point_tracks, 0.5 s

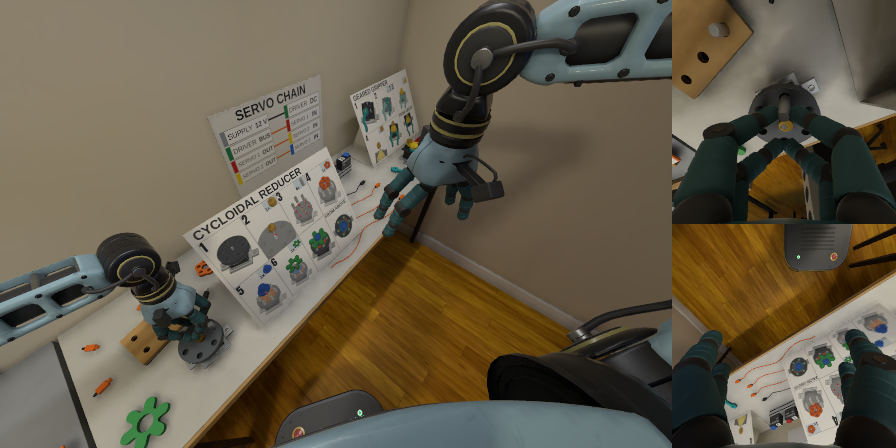R 140 -18 382, 0 65 76, -96 20 -17, 112, tips 19 -66 131, 19 66 131, -19 66 131, -19 -66 131. L -310 224 507, 5 77 64, 94 -25 22, 8, tips 19 12 131, 19 -12 131, -19 -7 130, -19 7 130. Base. Camera 628, 0 -65 -76
0: (447.8, 145.4, 0.291)
1: (456.1, 204.5, 0.394)
2: (383.2, 219.9, 0.371)
3: (0.019, -0.066, 0.131)
4: (0.019, 0.066, 0.131)
5: (-0.019, 0.066, 0.131)
6: (-0.019, -0.066, 0.131)
10: (162.6, 294.8, 0.431)
11: (198.5, 324.3, 0.510)
12: (184.6, 328.7, 0.504)
13: (0.019, 0.012, 0.131)
14: (0.019, -0.012, 0.131)
15: (-0.019, -0.007, 0.130)
16: (-0.019, 0.007, 0.130)
base: (0.000, 0.000, 0.000)

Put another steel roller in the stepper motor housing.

0: (447.8, 145.5, 0.291)
1: (456.2, 204.5, 0.394)
2: (383.3, 219.8, 0.371)
10: (166.3, 296.9, 0.440)
11: (199.1, 326.1, 0.519)
12: (189.3, 329.2, 0.515)
13: (0.019, 0.009, 0.130)
14: (0.019, -0.007, 0.130)
15: (-0.019, -0.004, 0.129)
16: (-0.019, 0.004, 0.129)
